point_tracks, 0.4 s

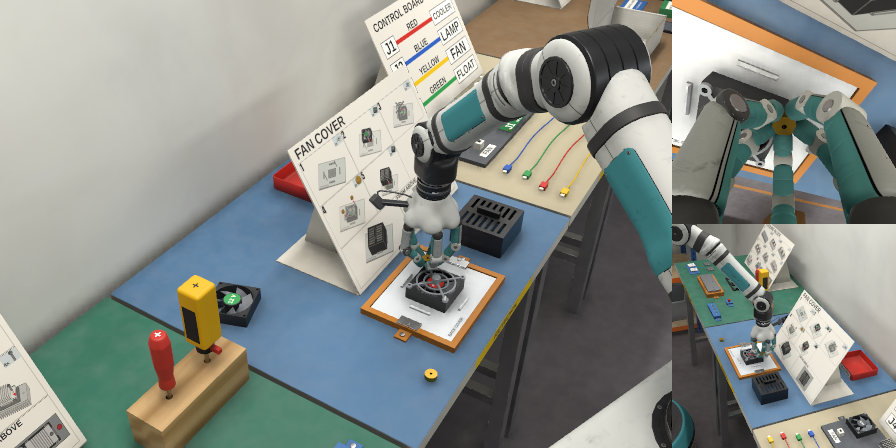R 170 63 1374, 1 80 60, 90 -27 35, 14, tips 0 -15 145, 15 -5 146, 8 13 145, -10 12 145, -14 -4 145. Base. Camera 922, -1 -80 -59
0: (431.1, 204.3, 1.303)
1: (418.7, 259.8, 1.368)
2: (434.3, 254.5, 1.380)
3: (0.000, -0.015, 0.145)
4: (0.015, -0.005, 0.146)
5: (0.008, 0.013, 0.145)
6: (-0.010, 0.012, 0.145)
7: (-0.014, -0.004, 0.145)
base: (0.000, 0.000, 0.000)

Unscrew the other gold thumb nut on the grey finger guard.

0: (430.7, 203.9, 1.302)
1: (425.4, 260.1, 1.366)
2: (427.2, 253.5, 1.381)
3: (0.000, -0.003, 0.138)
4: (-0.004, 0.001, 0.133)
5: (-0.002, -0.003, 0.133)
6: (0.003, -0.002, 0.134)
7: (0.003, 0.001, 0.133)
